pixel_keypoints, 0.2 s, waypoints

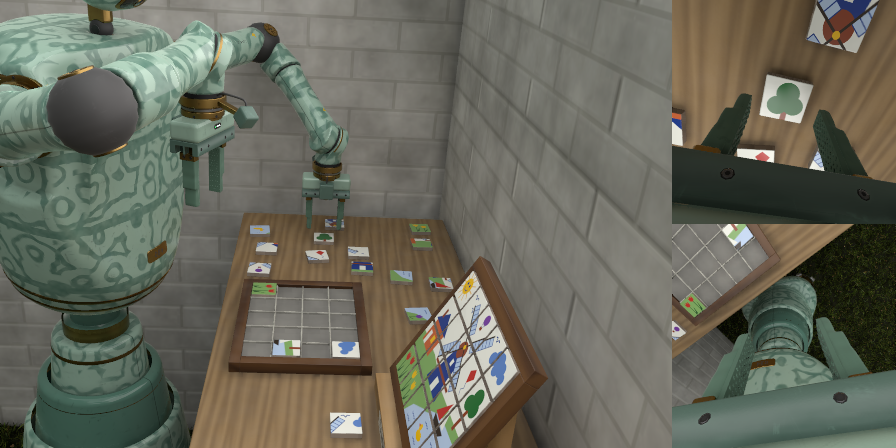R -203 -51 1085, -5 92 40, -35 35 -87, 60. L -29 -2 1684, -6 92 40, 100 4 5, 60. Base. Camera 1504, 5 -91 -40

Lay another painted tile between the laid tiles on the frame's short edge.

R367336500 L490434503504505503471503503 B500500500
